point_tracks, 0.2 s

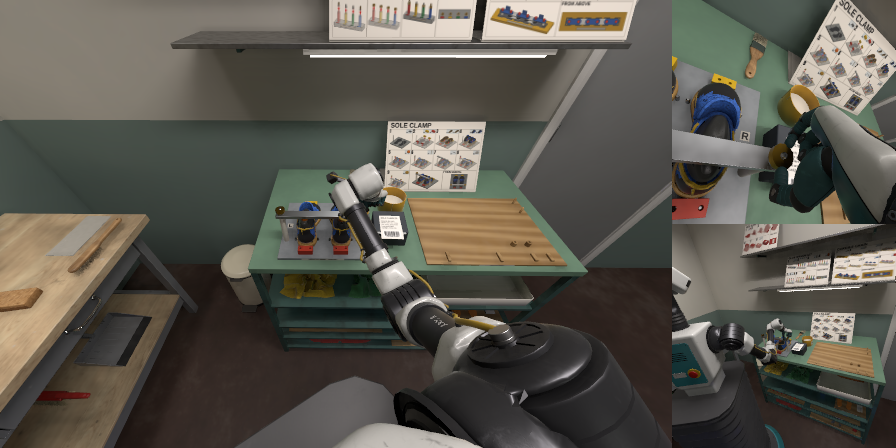R 100 -39 825, -1 71 70, 37 -65 66, 15, tips 15 25 107, 17 66 108, 7 45 63, -10 43 56, -22 42 51. Base. Head -30 45. Camera 710, 0 -71 -71
0: (368.5, 181.3, 0.741)
1: (363.4, 214.5, 0.814)
2: (366.4, 208.0, 0.837)
3: (0.015, 0.025, 0.107)
4: (0.017, 0.066, 0.108)
5: (0.007, 0.045, 0.063)
6: (-0.010, 0.043, 0.056)
7: (-0.022, 0.042, 0.051)
base: (0.000, 0.000, 0.000)
head: (-0.524, 0.785)

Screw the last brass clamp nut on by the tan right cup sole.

0: (368.2, 181.5, 0.741)
1: (363.5, 213.3, 0.819)
2: (365.6, 209.6, 0.832)
3: (0.020, 0.043, 0.100)
4: (0.020, 0.049, 0.099)
7: (-0.021, 0.042, 0.051)
head: (-0.522, 0.784)
